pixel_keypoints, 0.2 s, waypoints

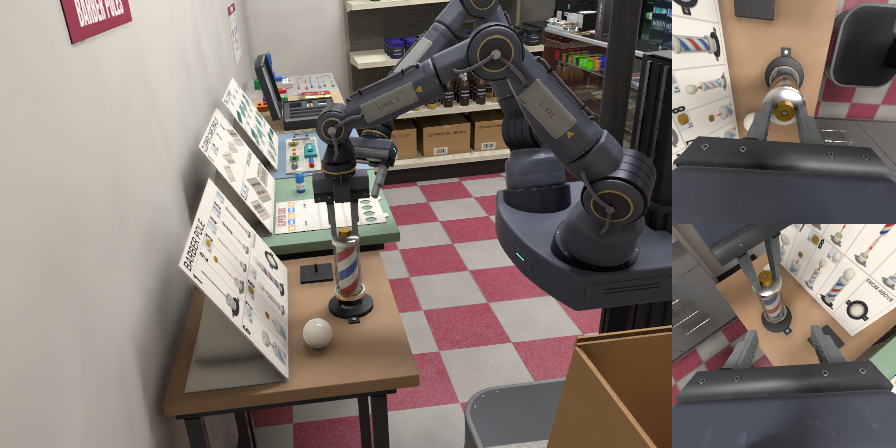R 52 -76 1287, -28 93 -24, -87 -15 47, 69. L 17 10 1189, 8 90 42, 100 -10 2, 33. Base. Camera 1504, -8 -90 -42

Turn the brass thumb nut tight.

R536377500540452499505445499 L503425500514501509501511490 B500500500
